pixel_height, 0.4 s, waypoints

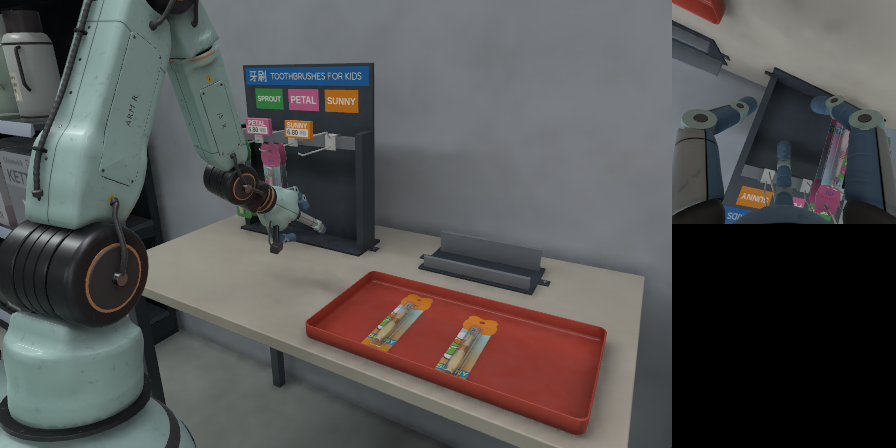R -79 353 975, 45 58 67, -80 -8 60, 70, tips 0 -43 147, 37 21 146, -37 21 146. Base. Camera 493, -1 34 94, 100 3 0

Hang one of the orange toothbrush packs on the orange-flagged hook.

R327237125502546550499t500500500i500500500m500500500
